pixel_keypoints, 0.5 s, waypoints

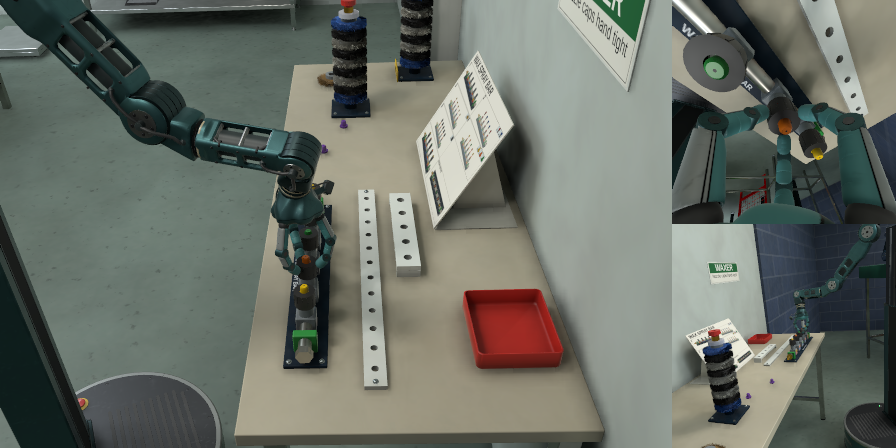R -59 71 1259, 12 91 40, 35 34 -87, 40, tips 0 -29 152, 24 14 152, -24 14 153. Base. Camera 895, -3 -81 -58

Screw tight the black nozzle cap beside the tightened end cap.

R451481486456559485482552519t500500500i496498499m501500500 B500500500
